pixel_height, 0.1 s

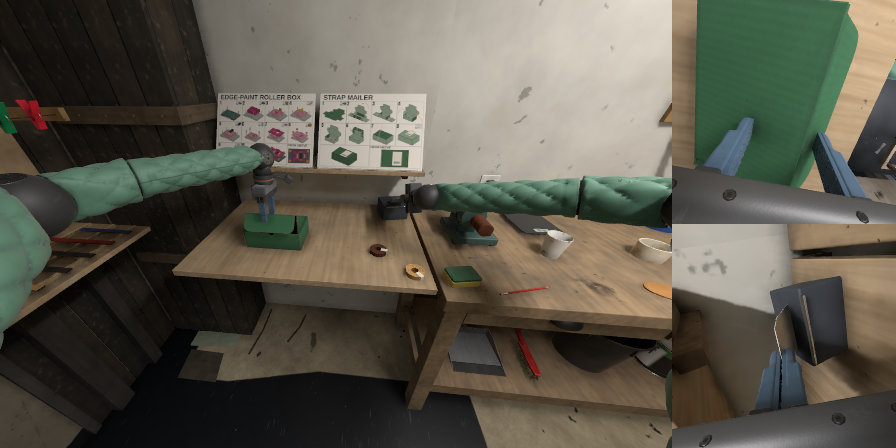R 285 404 863, -10 44 89, 4 90 -44, 0. L -253 407 732, -2 99 -10, -11 -10 -99, 63. Base. Head -8 31. Camera 540, 0 52 85, 100 0 0

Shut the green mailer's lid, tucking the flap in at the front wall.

R403198136500500500501 L267213132500500500499 B500500500 E501500
